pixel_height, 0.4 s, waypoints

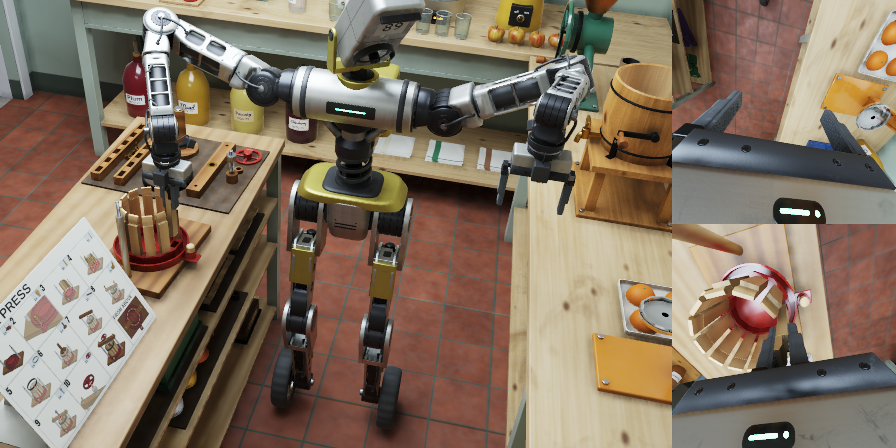R -353 1083 1508, 0 100 1, 96 0 -29, 13. L 440 846 1233, 0 100 0, 98 0 -21, 110. Base. Camera 1273, 3 60 80, 100 -5 0

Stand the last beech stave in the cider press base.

R170207175500500500487 L529202427 B500500500
